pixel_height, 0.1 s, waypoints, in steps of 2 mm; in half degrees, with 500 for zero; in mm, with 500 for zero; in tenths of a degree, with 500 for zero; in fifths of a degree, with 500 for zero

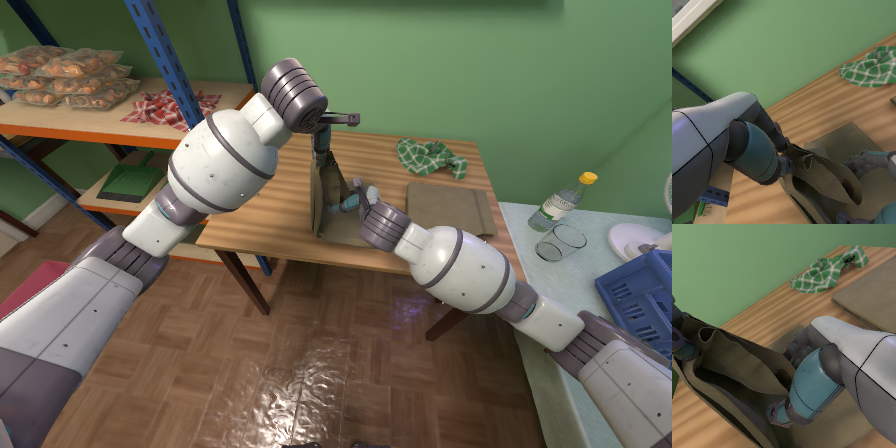R 18 518 492, -68 58 46, 66 21 72, 70, tips 21 13 153, 30 103 154, 5 103 155. L -38 389 541, 0 100 10, -5 10 -99, 0, tips 21 -43 154, 31 -64 155, 5 -59 153. Base. Head 0 52. Camera 1385, 0 78 62, 100 0 0

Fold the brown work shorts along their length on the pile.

R338201430501499499500t500500500i500500500m500500500 L321154498500501500501t504462483i497527487m502510494 B500500500 E496499
